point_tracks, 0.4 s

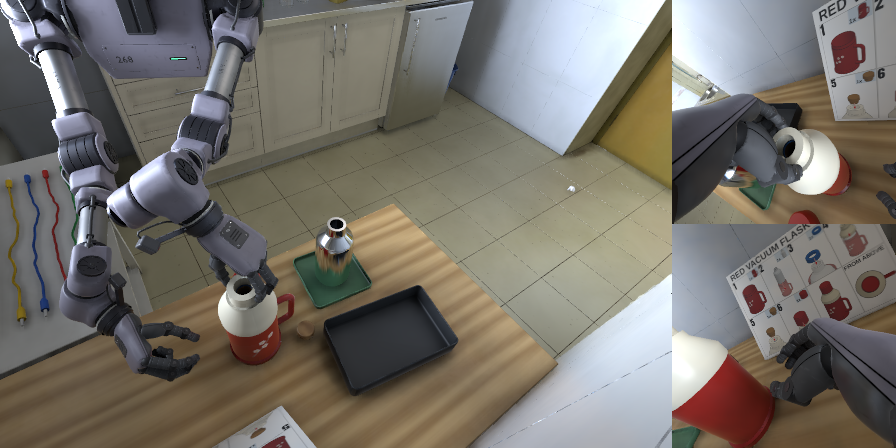R -279 241 688, 86 19 48, 20 74 -64, 28, tips 15 26 124, 22 68 126, 5 68 125, -11 40 66, -27 38 59. L -164 112 633, -7 67 74, -94 -30 18, 49, tips 17 -15 124, 23 -80 125, 5 -78 125, -11 -40 62, -27 -38 56. Base. Camera 776, 7 -67 -74
0: (119.7, 346.2, 0.631)
1: (191.6, 336.0, 0.703)
2: (189.9, 359.8, 0.673)
3: (0.015, 0.026, 0.124)
4: (0.022, 0.068, 0.126)
5: (0.005, 0.068, 0.125)
6: (-0.011, 0.040, 0.066)
7: (-0.027, 0.038, 0.059)
10: (233.2, 243.8, 0.544)
11: (225.9, 279.3, 0.639)
12: (260.4, 292.2, 0.626)
13: (0.017, -0.015, 0.124)
14: (0.023, -0.080, 0.125)
15: (0.005, -0.078, 0.125)
16: (-0.011, -0.040, 0.062)
17: (-0.027, -0.038, 0.056)
base: (0.000, 0.000, 0.000)

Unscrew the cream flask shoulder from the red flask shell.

0: (119.9, 346.2, 0.631)
1: (191.8, 336.0, 0.703)
2: (190.1, 359.8, 0.672)
3: (0.015, 0.025, 0.124)
4: (0.022, 0.069, 0.126)
6: (-0.012, 0.040, 0.066)
7: (-0.027, 0.038, 0.058)
10: (234.0, 243.7, 0.545)
11: (241.0, 273.7, 0.650)
12: (246.4, 298.7, 0.617)
13: (0.017, -0.040, 0.119)
14: (0.022, -0.064, 0.123)
15: (0.005, -0.065, 0.122)
16: (-0.011, -0.040, 0.058)
17: (-0.027, -0.038, 0.054)
